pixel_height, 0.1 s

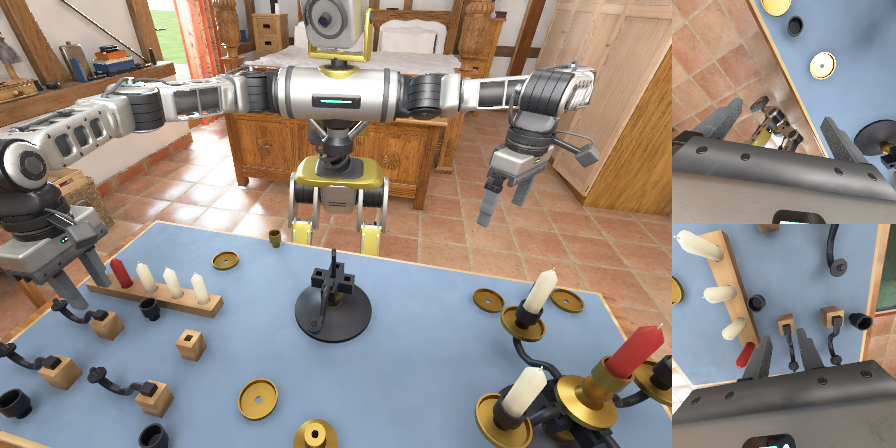R -375 373 332, 4 100 0, -18 0 -98, 35. L 321 322 500, 0 100 0, -81 0 -59, 110. Base. Camera 488, 1 59 81, 100 -1 0

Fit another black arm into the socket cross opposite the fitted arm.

R086296102500504500500 L501208166 B500500500
